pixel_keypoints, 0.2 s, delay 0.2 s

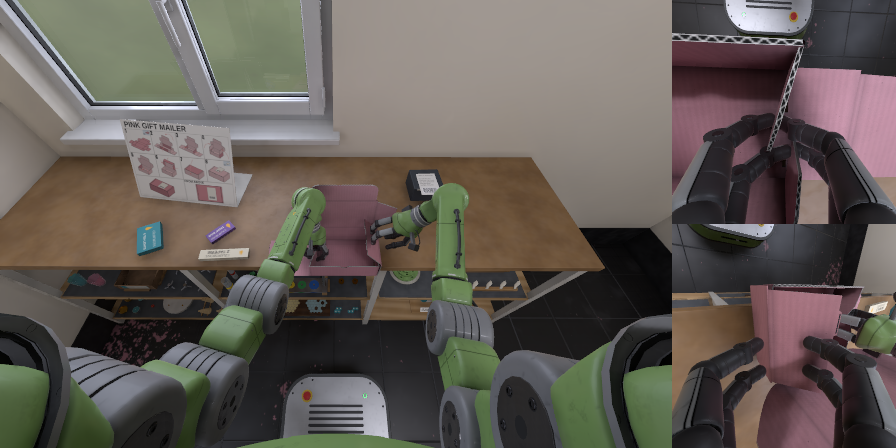R 145 48 816, -54 42 72, -84 -28 -47, 43, tips 18 -30 146, 18 29 147, -18 29 147, -18 -30 146. L -80 106 895, -2 66 75, -100 0 -2, 0, tips 17 -3 142, 18 -16 145, -18 3 139, -18 17 143. Base. Head 0 54. Camera 1605, 0 -58 -81

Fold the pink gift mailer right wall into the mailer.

R552506523546534528526530545t500501501i500501500m500500500r500500500 L474514511474548508479548508t500487491i500517494m500507496r500495502 B500500500
